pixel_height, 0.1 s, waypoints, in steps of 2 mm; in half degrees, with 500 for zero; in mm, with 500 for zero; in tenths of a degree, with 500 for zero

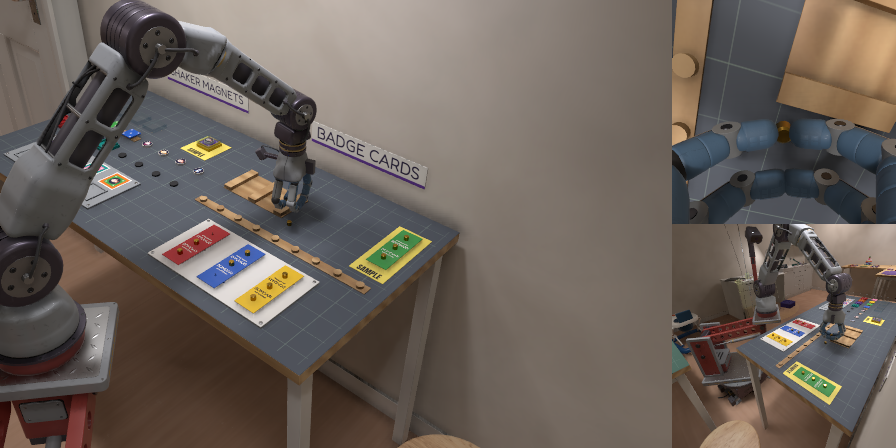R -60 818 1214, 0 100 1, 35 -1 94, 6, tips 19 -11 130, 18 11 130, -18 5 129, -18 -5 129. Base. Camera 1657, 3 58 81, 100 -5 0

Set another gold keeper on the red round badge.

R269211420499504501494t500508495i500487493m500490493r500510493 B500500500
